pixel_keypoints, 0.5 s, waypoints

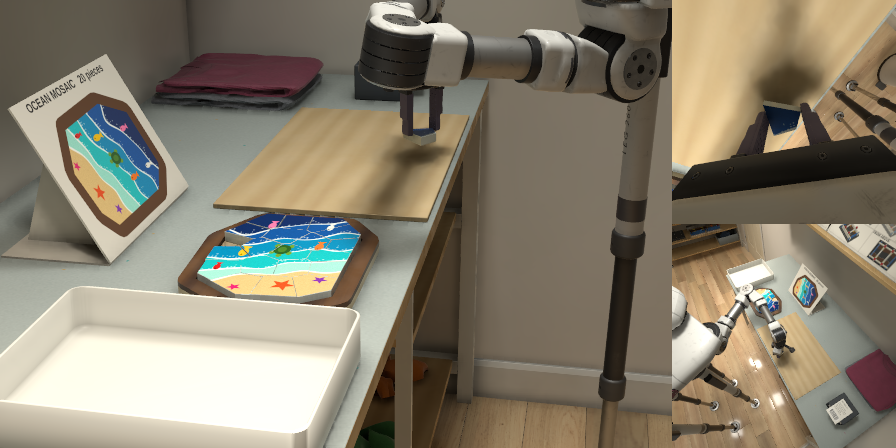R 146 -169 1924, 2 93 37, 86 -21 48, 45. Base. Camera 626, -2 -93 -37

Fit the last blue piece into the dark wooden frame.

R518284420501396426537391417 B500500500
